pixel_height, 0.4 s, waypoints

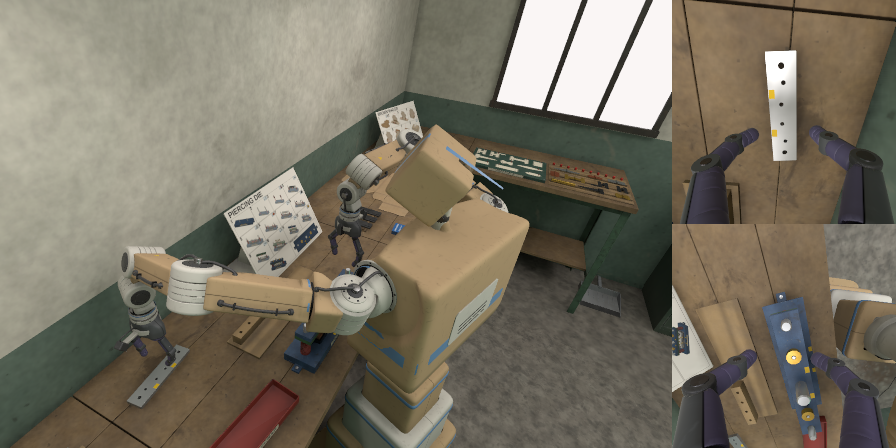R 81 739 947, 0 100 0, 74 0 -67, 62, tips 0 -39 146, 0 39 146. L -402 861 643, 0 100 0, -95 0 33, 58, tips 0 37 146, 0 -37 147. Base. Camera 938, 4 55 84, 100 -7 0

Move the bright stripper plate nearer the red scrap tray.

R344256199500500500501t500500500i500500500 L159372011500501500499t500500500i500500500
